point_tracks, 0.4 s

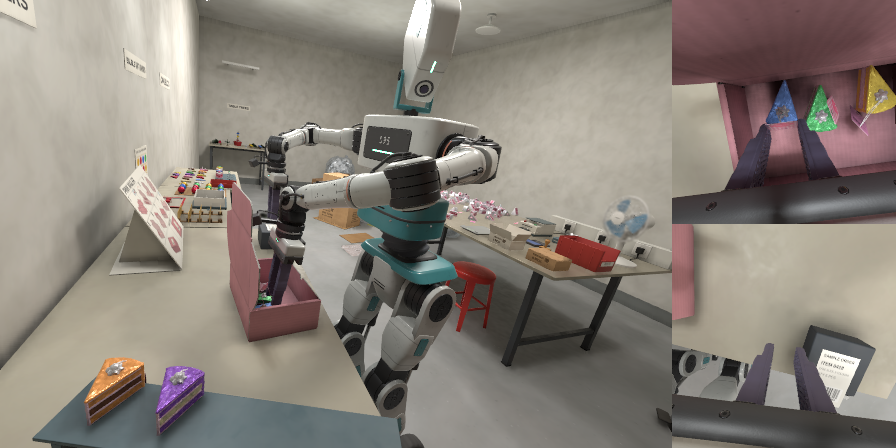R -238 -30 1141, -13 95 29, -45 -32 83, 29. L -159 184 780, -26 94 23, -45 -33 83, 37. Base. Camera 1236, 13 -95 -29
0: (273.7, 183.3, 1.106)
1: (273.2, 216.8, 1.120)
2: (269.6, 213.0, 1.161)
10: (283.0, 251.8, 0.752)
11: (269.8, 289.1, 0.804)
12: (276.1, 300.7, 0.757)
base: (0.000, 0.000, 0.000)

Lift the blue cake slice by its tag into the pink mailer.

0: (273.7, 183.3, 1.105)
1: (273.2, 216.9, 1.120)
2: (269.6, 213.0, 1.161)
10: (283.0, 251.8, 0.752)
11: (269.2, 287.9, 0.809)
12: (276.9, 302.2, 0.751)
